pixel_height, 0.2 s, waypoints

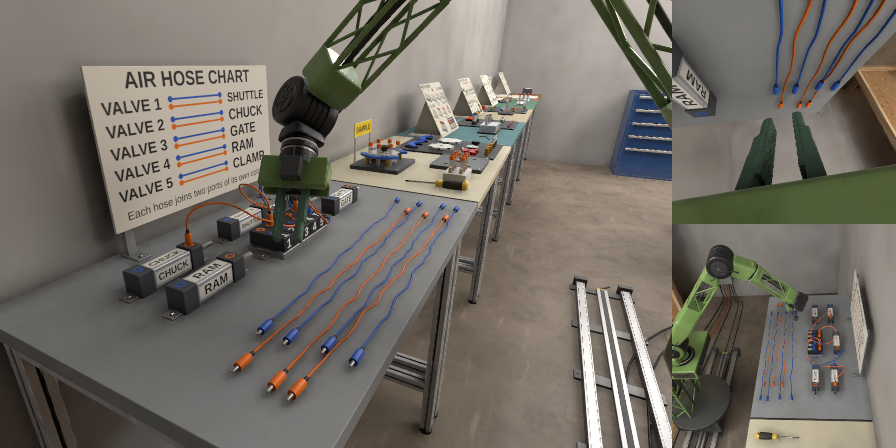R -74 261 569, -9 75 -65, 99 0 -13, 23. Base. Camera 371, 0 37 93, 100 -1 0

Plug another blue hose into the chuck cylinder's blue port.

R277286054483517503500 B500500500
